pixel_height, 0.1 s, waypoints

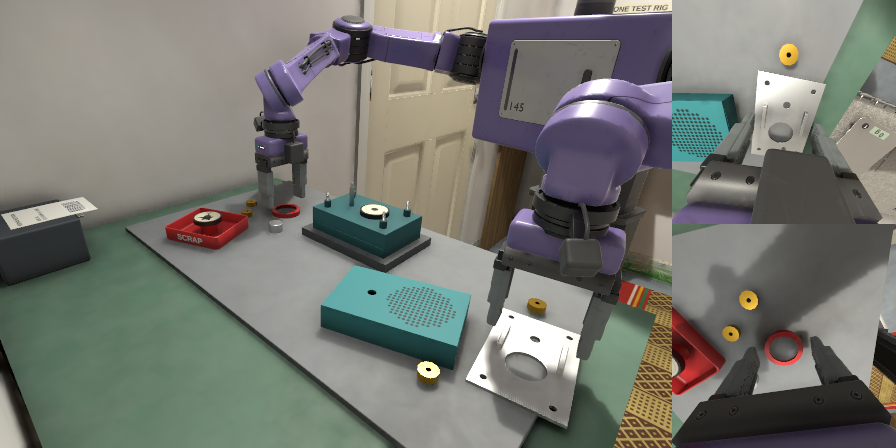R -101 281 743, 0 100 0, 69 0 73, 72. L 227 277 342, 0 100 0, 82 0 -58, 80. Base. Camera 325, 1 42 91, 100 -2 0

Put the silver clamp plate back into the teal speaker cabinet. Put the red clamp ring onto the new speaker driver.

R283204023499500501500 L533340028500500500500 B500500500
